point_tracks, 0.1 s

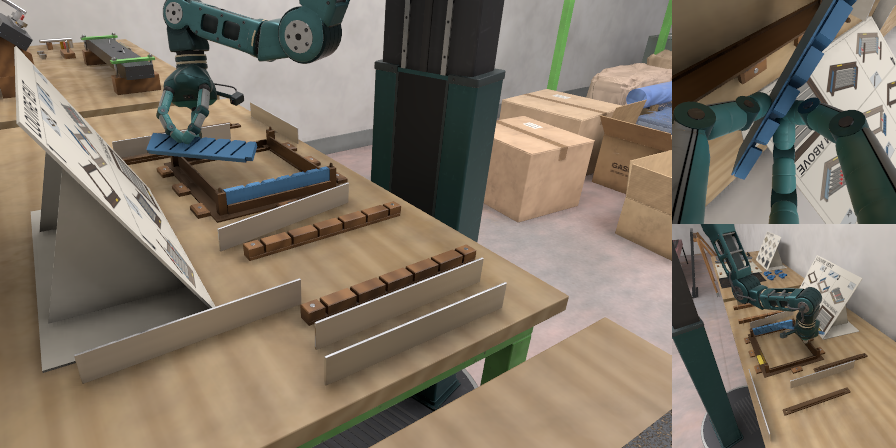R -277 -158 956, 1 90 -43, -8 -42 -90, 5, tips 0 -20 152, 5 3 151, -6 3 147. Base. Camera 399, 1 -88 -47
0: (190.5, 84.9, 1.007)
1: (185.8, 140.8, 0.967)
2: (181.2, 132.9, 0.944)
3: (0.000, -0.020, 0.152)
4: (0.005, 0.003, 0.151)
5: (-0.006, 0.003, 0.147)
base: (0.000, 0.000, 0.000)

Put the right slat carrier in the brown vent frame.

0: (185.3, 77.2, 1.036)
1: (193.8, 134.3, 1.012)
2: (191.1, 123.4, 0.977)
3: (0.000, 0.008, 0.136)
4: (-0.024, -0.014, 0.124)
5: (0.015, -0.009, 0.129)
